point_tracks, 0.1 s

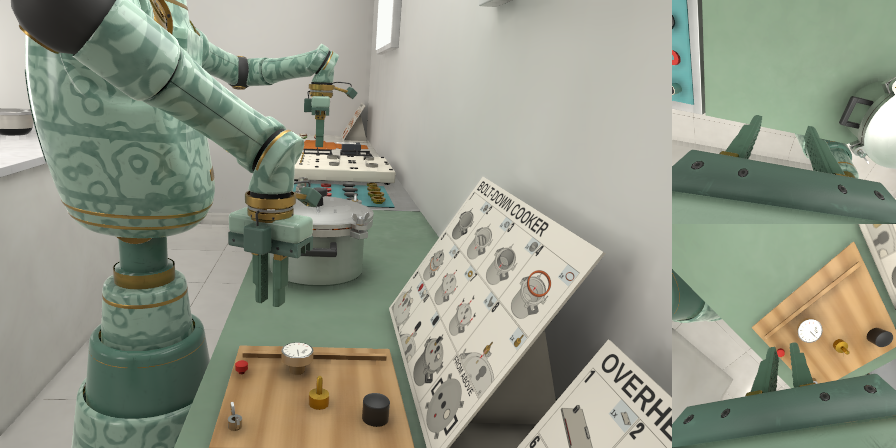R -95 103 760, -4 96 28, 91 15 -38, 18. L -45 -229 1444, -4 96 27, 2 27 -96, 60. Base. Camera 422, 4 -96 -27
0: (269.7, 214.2, 0.726)
1: (258.2, 291.5, 0.767)
2: (280.7, 296.7, 0.752)
10: (320.2, 95.4, 1.412)
11: (318.4, 141.8, 1.406)
12: (318.8, 138.4, 1.483)
base: (0.000, 0.000, 0.000)

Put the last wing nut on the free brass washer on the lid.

0: (256.6, 238.6, 0.673)
1: (245.0, 322.3, 0.708)
2: (269.7, 324.1, 0.706)
10: (320.3, 95.4, 1.412)
11: (318.4, 141.8, 1.406)
12: (318.9, 138.4, 1.483)
